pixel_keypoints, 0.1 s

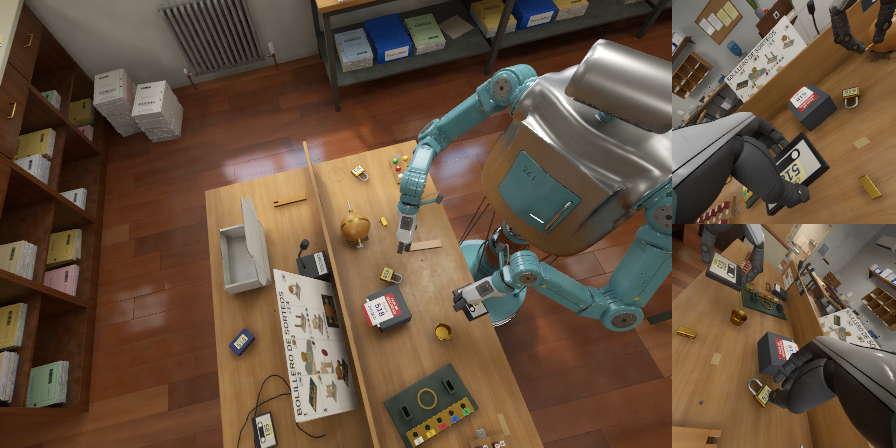R 229 65 1217, 10 45 89, -30 87 -40, 11, tips 15 34 124, 21 60 126, 4 61 125. L 397 226 1112, 10 44 89, 92 -38 9, 59, tips 15 -7 125, 21 -81 125, 4 -81 125. Base. Camera 1311, -10 -45 -89

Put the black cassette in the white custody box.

R568509508568521512563545502t500481500i500518500m500518500 L644596491643608491625620493t501479498i499515498m500507499 B500500500
